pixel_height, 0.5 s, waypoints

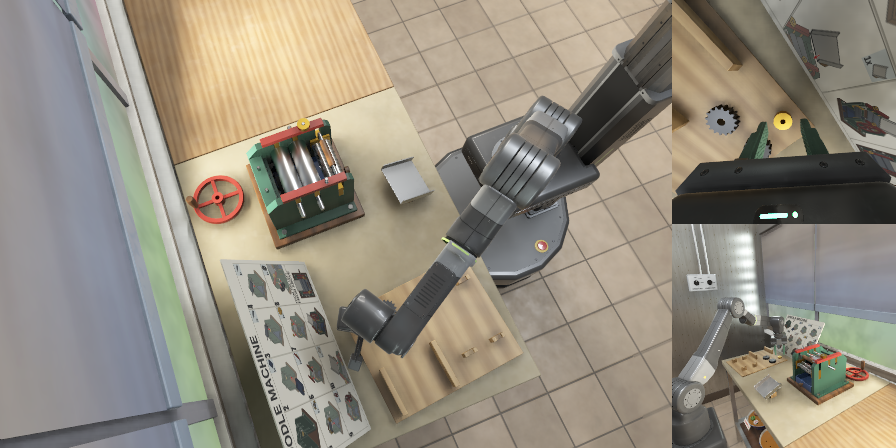R 27 1095 111, -1 100 0, -99 -1 15, 46. Base. Camera 1144, -3 95 31, 100 3 0

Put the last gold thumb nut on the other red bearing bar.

R362327024500500499500
